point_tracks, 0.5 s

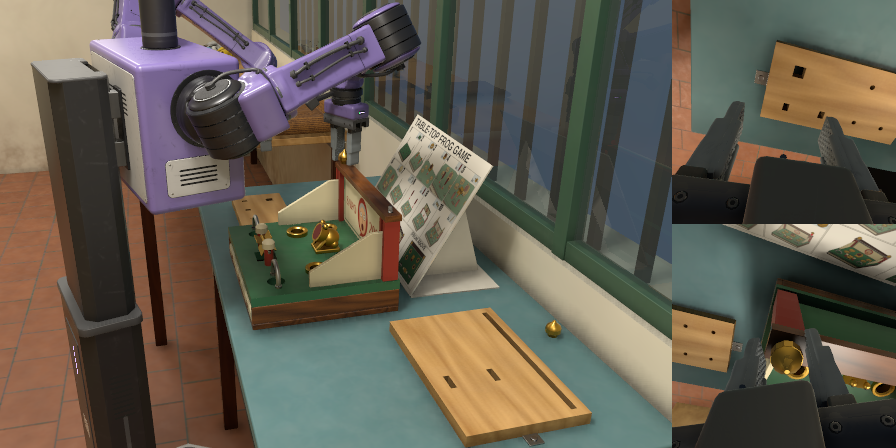R 21 -149 1502, -1 92 38, 66 29 -69, 38. L -191 -212 1764, 0 92 38, 32 36 -87, 69. Base. Camera 653, 0 -92 -38
0: (345.3, 101.8, 1.456)
1: (335.8, 152.8, 1.522)
2: (353.4, 158.7, 1.482)
10: (259.6, 95.4, 1.718)
11: (265.5, 146.0, 1.725)
12: (257.6, 137.1, 1.803)
base: (0.000, 0.000, 0.000)

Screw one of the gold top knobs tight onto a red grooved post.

0: (343.3, 101.9, 1.456)
1: (330.3, 156.9, 1.493)
2: (354.9, 154.5, 1.511)
10: (259.7, 95.5, 1.718)
11: (265.6, 146.0, 1.725)
12: (257.7, 137.2, 1.802)
